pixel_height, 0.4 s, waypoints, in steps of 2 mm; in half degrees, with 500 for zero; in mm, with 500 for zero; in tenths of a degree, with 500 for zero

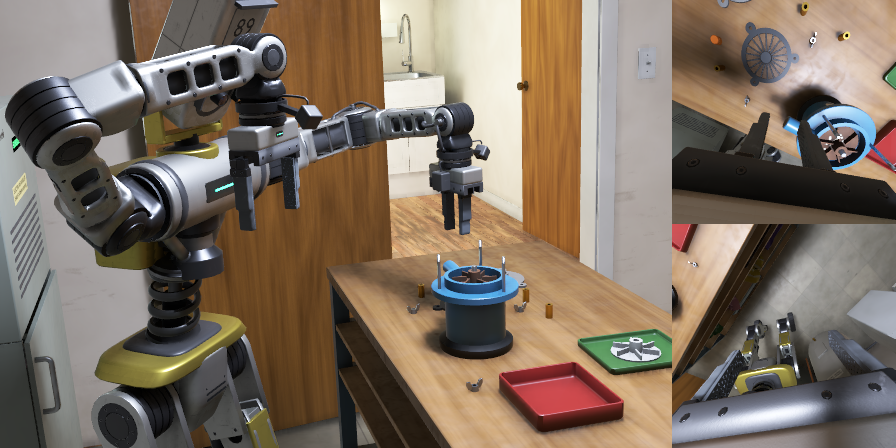R -108 273 1146, 0 100 0, -44 0 -90, 110. L 210 440 1619, 0 100 0, 49 0 -87, 38. Base. Camera 1497, -2 25 97, 100 6 0

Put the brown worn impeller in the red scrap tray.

R270209612 L473238533500500500500 B500500500
